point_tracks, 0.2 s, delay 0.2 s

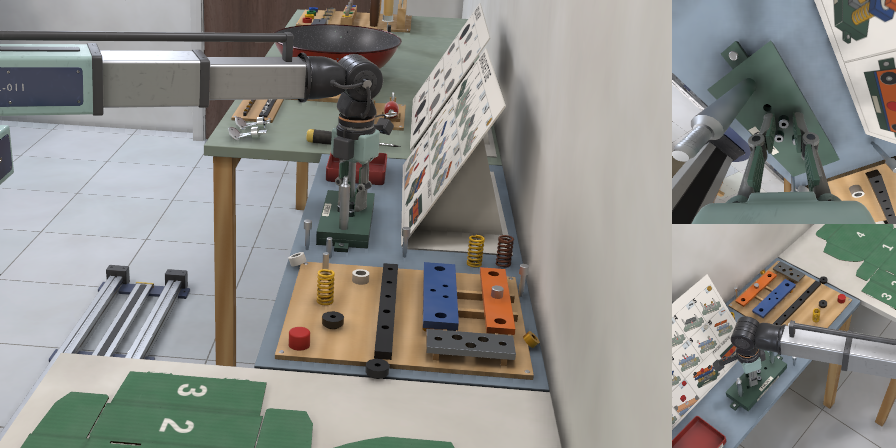R 30 -44 1749, -4 92 39, 82 25 -52, 21. Camera 1487, 4 -92 -39
0: (354.6, 135.9, 1.702)
1: (342.1, 196.1, 1.759)
2: (360.9, 201.5, 1.738)

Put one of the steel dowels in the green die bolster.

0: (355.0, 127.8, 1.696)
1: (342.6, 188.5, 1.753)
2: (361.2, 193.8, 1.732)
